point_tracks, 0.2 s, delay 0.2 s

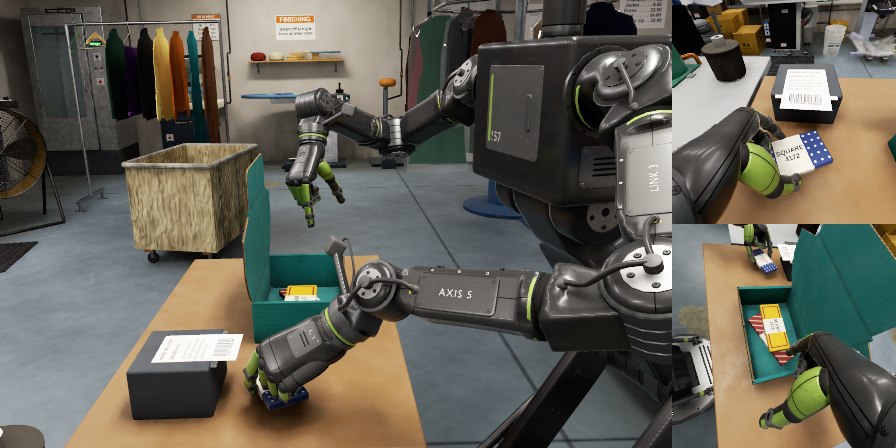R -22 -30 1142, 38 88 30, -58 48 -66, 62, tips 15 -6 124, 15 100 125, 6 44 74, -10 40 66, -22 39 60. L -82 219 773, -22 69 69, 90 -14 42, 34, tips 16 -13 124, 15 -81 126, 6 -44 63, -10 -41 57, -22 -41 52. Base. Camera 458, -2 -96 -28
0: (301.8, 155.5, 1.106)
1: (336.1, 199.4, 1.169)
2: (312.6, 217.7, 1.115)
3: (0.015, -0.006, 0.124)
4: (0.015, 0.100, 0.125)
5: (0.006, 0.044, 0.074)
6: (-0.010, 0.040, 0.066)
7: (-0.022, 0.039, 0.060)
10: (290.2, 332.3, 0.690)
11: (294.5, 374.3, 0.785)
12: (258.1, 384.3, 0.762)
13: (0.016, -0.013, 0.124)
14: (0.015, -0.081, 0.126)
15: (0.006, -0.044, 0.063)
16: (-0.010, -0.041, 0.057)
17: (-0.022, -0.041, 0.052)
base: (0.000, 0.000, 0.000)

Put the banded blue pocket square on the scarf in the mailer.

0: (301.8, 155.5, 1.106)
1: (336.1, 199.4, 1.170)
2: (312.6, 217.6, 1.115)
3: (0.015, -0.006, 0.125)
4: (0.015, 0.099, 0.125)
7: (-0.022, 0.040, 0.059)
10: (305.5, 267.5, 0.735)
11: (309.7, 313.6, 0.829)
12: (284.2, 317.7, 0.818)
13: (0.016, -0.031, 0.122)
14: (0.016, -0.063, 0.123)
16: (-0.011, -0.042, 0.056)
17: (-0.022, -0.042, 0.051)
